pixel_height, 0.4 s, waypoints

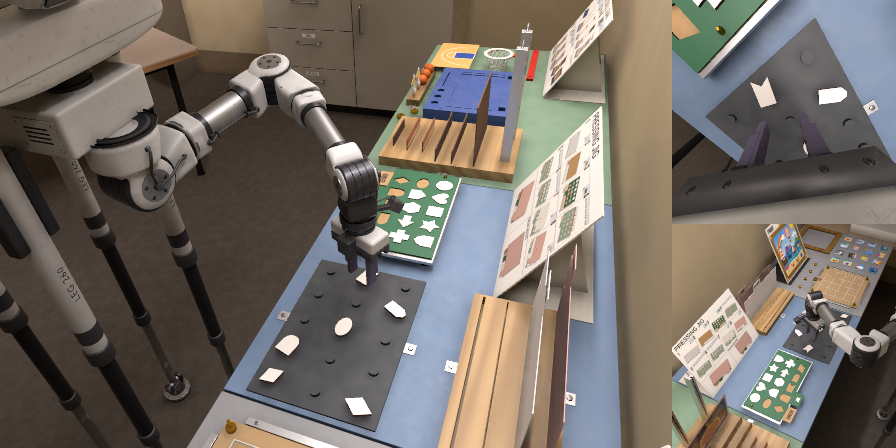R -2 716 727, 0 100 0, 69 0 -72, 42. Base. Camera 786, -5 63 78, 100 8 0

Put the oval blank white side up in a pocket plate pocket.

R342312049500463500500 B500500500
